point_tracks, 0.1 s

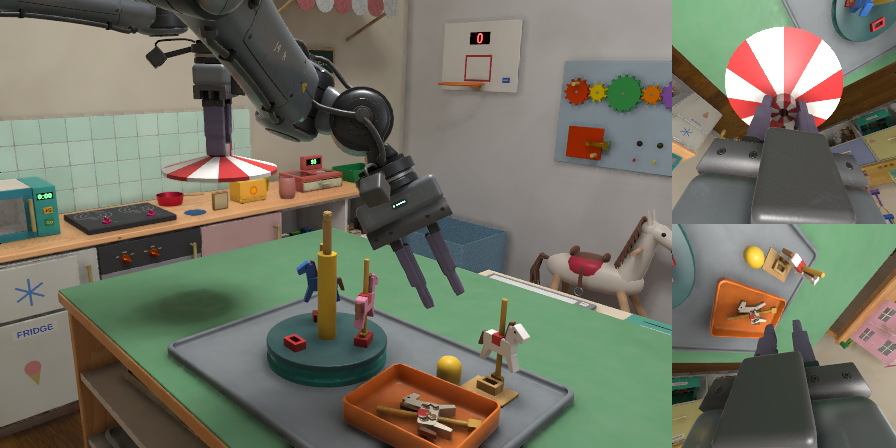R 118 74 649, 43 90 1, 90 -43 -11, 25. L -183 -124 904, -1 96 27, -4 27 -96, 35. Base. Camera 398, 1 -96 -27
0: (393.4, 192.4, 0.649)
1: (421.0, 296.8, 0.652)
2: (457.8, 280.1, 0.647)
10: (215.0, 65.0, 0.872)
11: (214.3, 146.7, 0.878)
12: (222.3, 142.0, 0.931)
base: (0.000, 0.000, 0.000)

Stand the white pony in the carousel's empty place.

0: (427.9, 181.4, 0.646)
1: (438.9, 286.0, 0.667)
2: (479.7, 277.2, 0.647)
10: (215.2, 64.7, 0.872)
11: (215.6, 145.8, 0.884)
12: (221.6, 142.3, 0.924)
